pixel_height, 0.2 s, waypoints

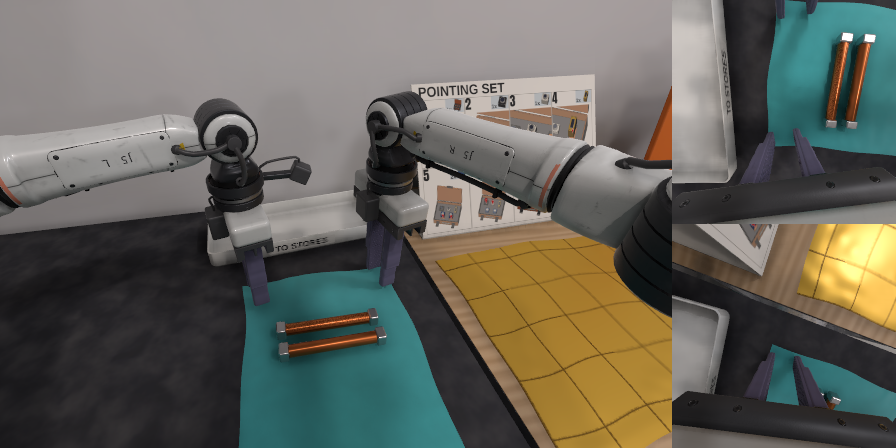R 76 395 410, 0 100 0, 42 0 -91, 34. L -127 393 368, 0 100 0, 42 0 -91, 34. Base. Camera 418, 0 59 81, 100 0 0

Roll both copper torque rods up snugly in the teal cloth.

R378272012 L258291013 B500500500
